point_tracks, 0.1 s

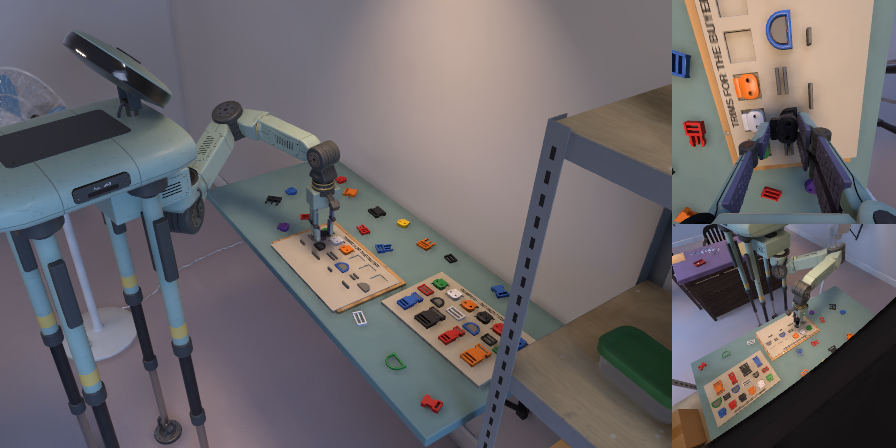R -38 18 1728, -2 83 56, -90 24 -38, 34. Base. Camera 1042, 0 -83 -55
0: (322.2, 194.2, 1.661)
1: (330.2, 227.0, 1.738)
2: (313.7, 231.3, 1.718)
base: (0.000, 0.000, 0.000)

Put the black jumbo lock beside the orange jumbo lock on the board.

0: (340.8, 202.8, 1.636)
1: (343.2, 237.1, 1.707)
2: (337.3, 239.0, 1.699)
